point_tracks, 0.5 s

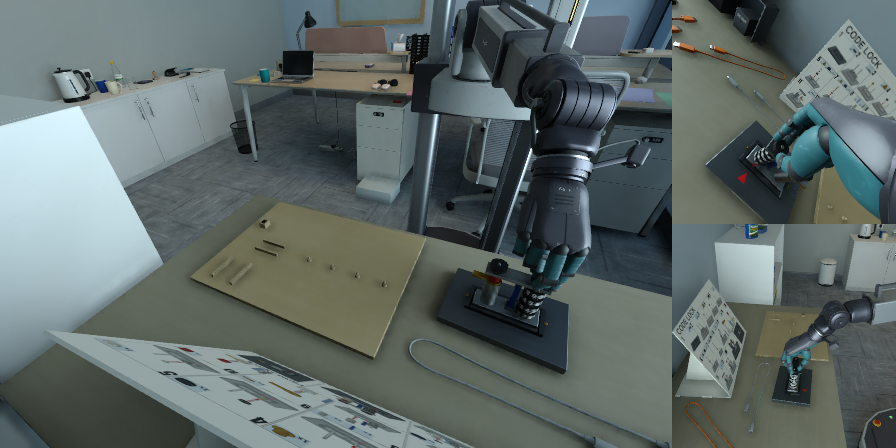R 299 74 435, 6 81 59, -36 57 -74, 13, tips 8 34 120, 25 59 122, 6 64 123, -8 28 68, -16 30 59. Base. Camera 443, -6 -81 -59
0: (578.4, 203.9, 0.364)
1: (542.2, 266.8, 0.447)
2: (545.6, 282.8, 0.423)
3: (0.008, 0.034, 0.120)
4: (0.025, 0.059, 0.122)
5: (0.006, 0.064, 0.123)
6: (-0.008, 0.028, 0.068)
7: (-0.016, 0.030, 0.059)
base: (0.000, 0.000, 0.000)

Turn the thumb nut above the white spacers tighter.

0: (577.1, 203.6, 0.364)
1: (546.2, 271.4, 0.439)
2: (538.7, 277.7, 0.430)
3: (0.024, 0.070, 0.100)
4: (0.020, 0.040, 0.115)
5: (0.005, 0.041, 0.111)
6: (-0.008, 0.028, 0.063)
7: (-0.016, 0.031, 0.057)
base: (0.000, 0.000, -0.001)
